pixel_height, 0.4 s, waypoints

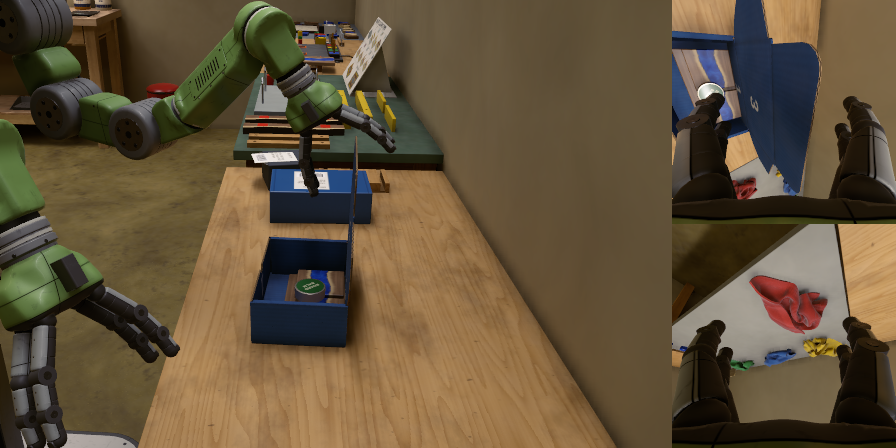R -213 410 481, 47 85 -24, 45 0 89, 126, tips 18 -74 147, 18 74 147, -18 74 147, -18 -74 147. L 37 335 969, 56 83 -1, 83 -56 -2, 126, tips 18 74 147, 18 -74 146, -18 -74 146, -18 74 147. Base. Camera 603, 2 42 91, 100 -4 0

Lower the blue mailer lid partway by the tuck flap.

R104386194500500500500t500500500i500499500m500499500r500501500 L371186229500500508500t500500500i500501500m500500500r500500499 B500500500
